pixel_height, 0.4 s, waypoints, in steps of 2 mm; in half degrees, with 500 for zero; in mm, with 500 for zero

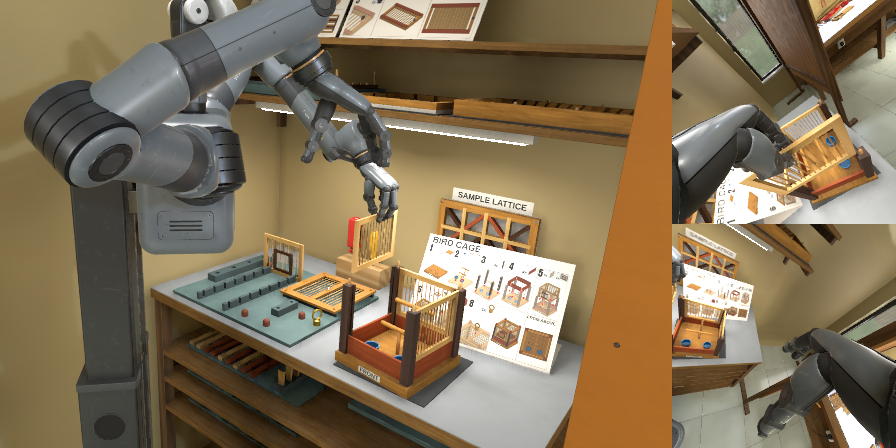R 21 147 876, 0 100 0, 98 0 21, 96, tips 17 -13 122, 29 106 123, 6 107 125, -18 107 121. L 130 377 1352, 1 100 -5, -78 4 62, 1, tips 17 -39 123, 24 -56 126, 6 -57 124, -13 -38 59. Camera 1588, 2 29 96, 100 -6 0

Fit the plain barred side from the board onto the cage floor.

R343155720500500500500t500500500i500500500m500500500r500500500 L379218602499510499499t506471486i498522490m500515491r500500500
